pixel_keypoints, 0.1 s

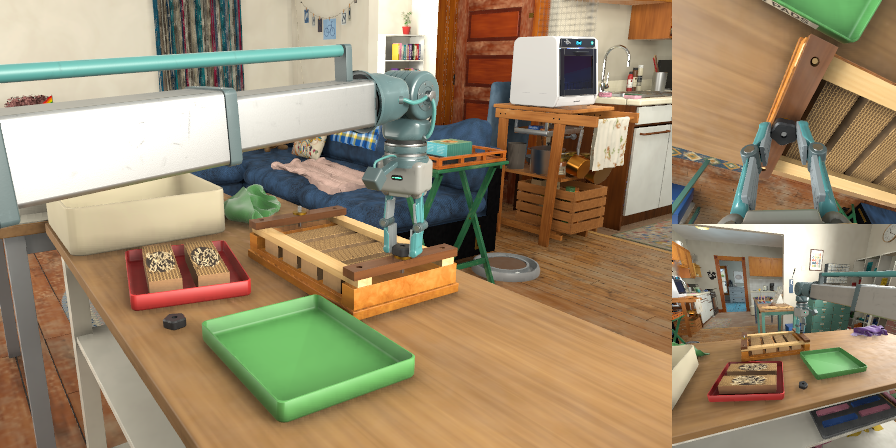R 104 31 920, 0 96 27, -85 -14 51, 31. Camera 1179, 0 -96 -27

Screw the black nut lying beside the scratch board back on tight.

R567415500585532499546525501
